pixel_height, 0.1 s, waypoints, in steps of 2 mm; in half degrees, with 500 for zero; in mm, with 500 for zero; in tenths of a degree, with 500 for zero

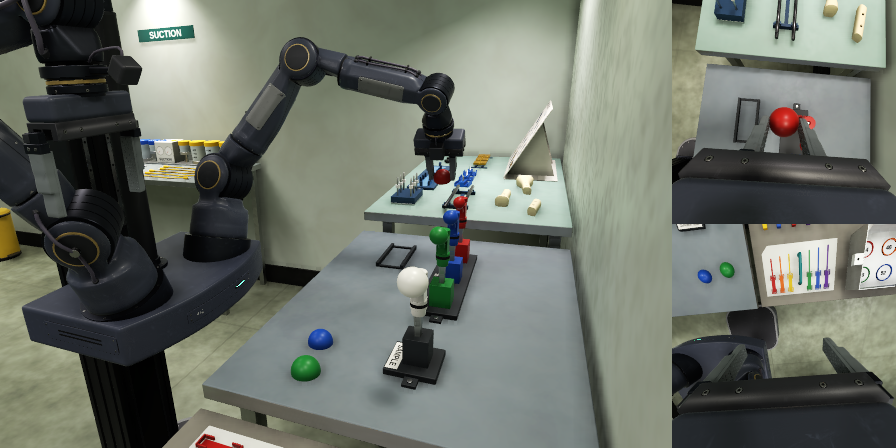R -301 135 567, 0 100 0, -39 0 -92, 110. L 251 257 1137, 18 89 43, 92 0 -39, 41. Base. Camera 1294, -1 31 95, 100 4 0

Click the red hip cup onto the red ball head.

R099193580500500500500 L450180516518500492490 B500500500
